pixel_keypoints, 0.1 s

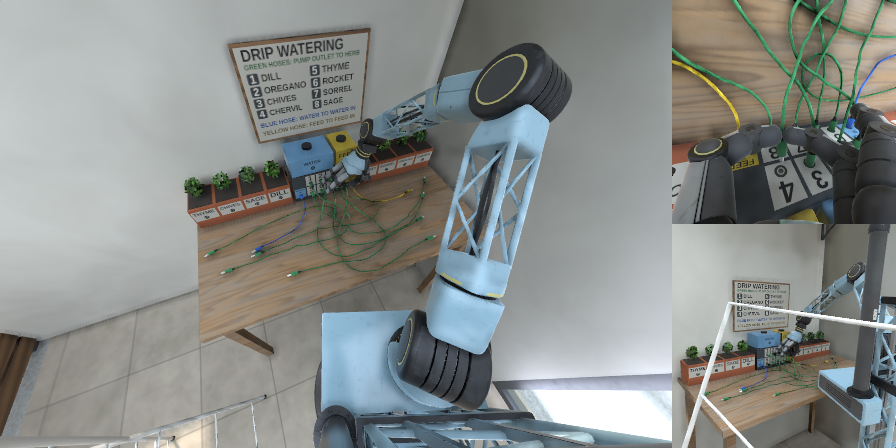R 39 -172 1014, -36 58 73, -87 9 -49, 0, tips 0 -15 158, 30 94 177, 0 8 160, -30 94 177. Base. Head -2 54. Camera 1605, 0 -59 -81

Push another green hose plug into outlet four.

R519410500509440499506440500t500504497i500500500m500493496r500500500
